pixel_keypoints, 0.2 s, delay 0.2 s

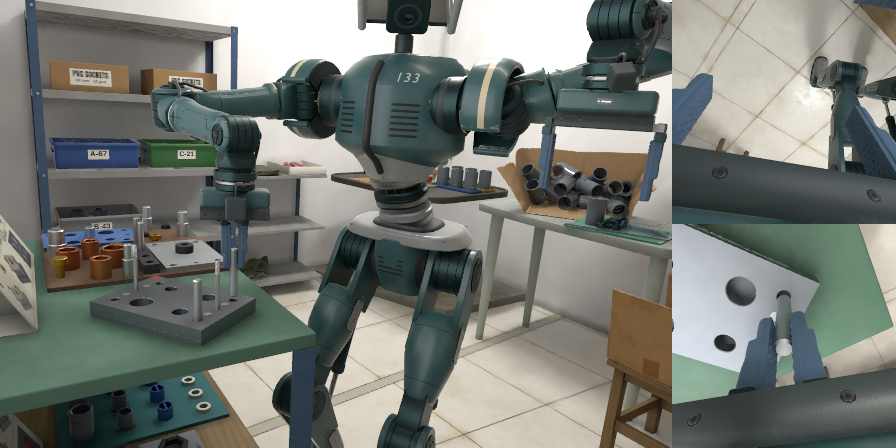R -172 60 858, -6 97 22, 97 1 23, 13. L 339 -51 670, -5 97 22, -83 -17 53, 110. Base. Camera 361, 5 -97 -22

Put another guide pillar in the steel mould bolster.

R398455501392560504404559500 B500500500
